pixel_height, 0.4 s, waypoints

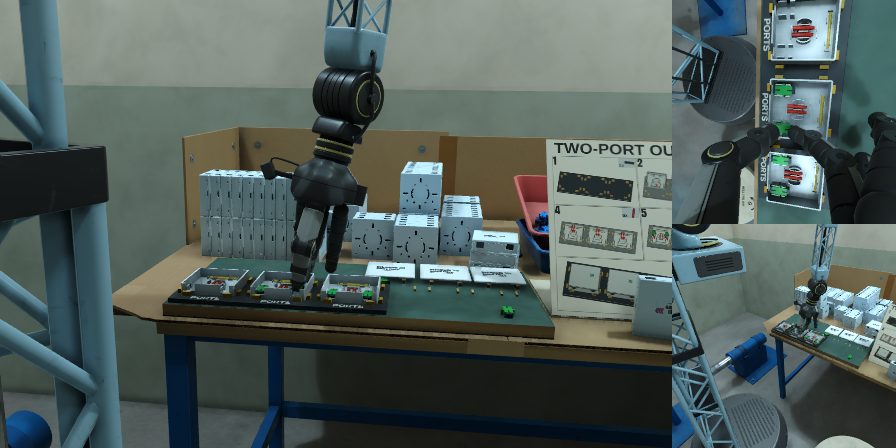R -49 271 902, -24 96 -12, 13 16 98, 10, tips 0 -18 176, 30 112 166, 0 15 179, -30 112 167. Base. Camera 339, 0 21 98, 100 -1 0

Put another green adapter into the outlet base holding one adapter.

R299271065498498487490t500503499i500500500m500495498r500500500 B500500500
